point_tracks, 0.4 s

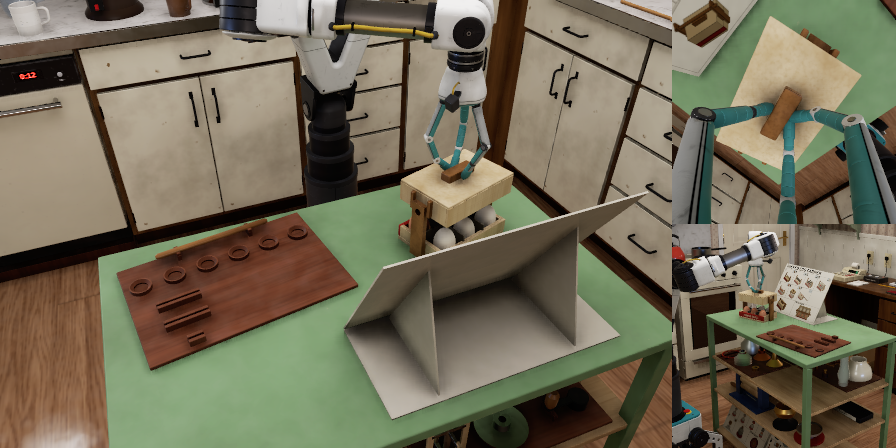R 229 -104 1088, 5 81 58, -60 -44 67, 16, tips 0 -21 199, 5 10 196, -4 10 195. Base. Camera 737, -3 -80 -60
0: (459.9, 110.3, 1.018)
1: (462.0, 172.1, 1.076)
2: (448.2, 165.1, 1.099)
3: (0.000, -0.021, 0.199)
4: (0.005, 0.010, 0.196)
5: (-0.004, 0.010, 0.195)
base: (0.000, 0.000, 0.000)

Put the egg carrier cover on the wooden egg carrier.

0: (458.5, 124.2, 1.034)
1: (460.6, 184.2, 1.092)
2: (447.4, 177.3, 1.115)
3: (0.000, 0.008, 0.188)
4: (-0.012, -0.010, 0.185)
5: (0.014, -0.010, 0.184)
